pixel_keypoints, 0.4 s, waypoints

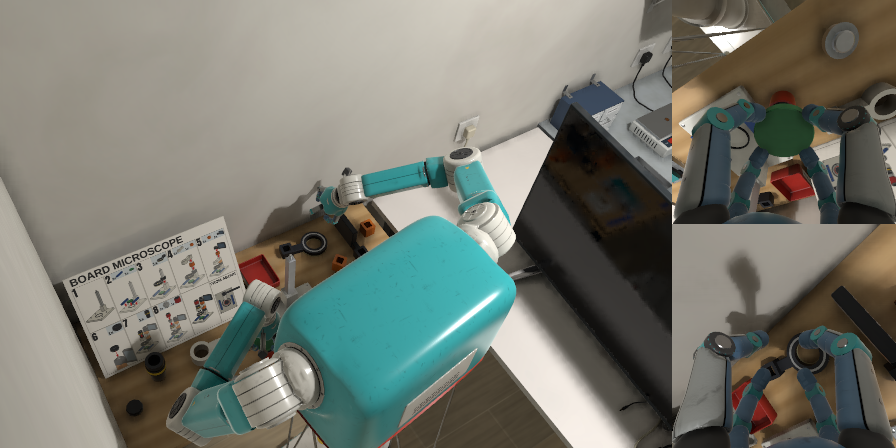R -38 -46 1935, -39 20 90, 39 92 -3, 42, tips 0 -28 123, 27 0 123, 0 28 123, -28 0 123. L -179 289 1681, -6 57 82, -68 58 -45, 49, tips 0 31 123, 31 0 123, 0 -31 123, -31 0 123. Base. Camera 2414, 8 -61 -79

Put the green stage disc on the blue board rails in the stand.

R502460500481458500491491500i501500500m500500500r500500500 L451618537440656539460646529t500489496i483500494m500517494r517500494 B500500500
